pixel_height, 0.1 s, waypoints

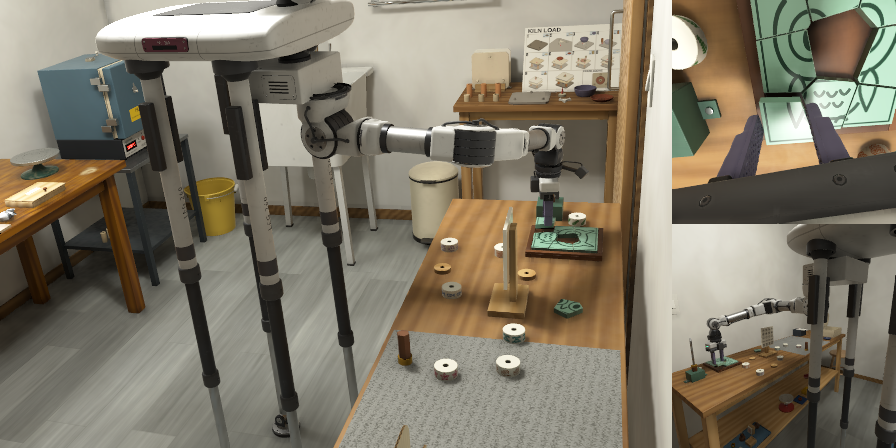R 482 820 1783, -1 100 -1, -19 -1 -98, 43. Base. Camera 877, -4 40 92, 99 10 0

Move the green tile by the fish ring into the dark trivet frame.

R547217054499499499490 B500500500
